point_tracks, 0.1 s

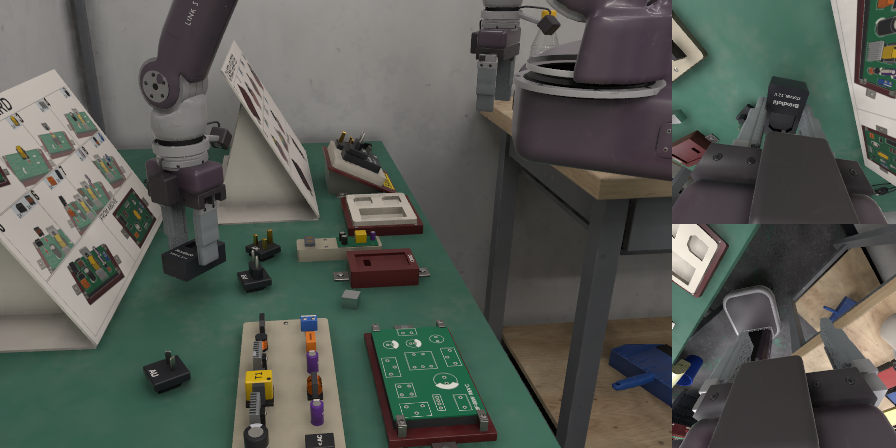R 284 -225 1120, 1 92 38, 51 -34 79, 94. L -192 33 840, 2 92 39, -83 -21 52, 45. Base. Camera 422, -1 -92 -39
0: (499.2, 28.1, 1.074)
1: (483.1, 103.7, 1.075)
2: (502.8, 92.3, 1.165)
10: (182.3, 162.2, 0.793)
11: (175.4, 242.2, 0.857)
12: (209.6, 253.3, 0.823)
base: (0.000, 0.000, 0.000)

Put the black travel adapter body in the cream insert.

0: (499.5, 28.1, 1.075)
1: (483.4, 103.7, 1.076)
2: (503.0, 92.4, 1.166)
10: (201.8, 140.1, 0.810)
11: (203.3, 218.8, 0.878)
12: (219.5, 231.5, 0.836)
base: (0.000, 0.000, -0.001)
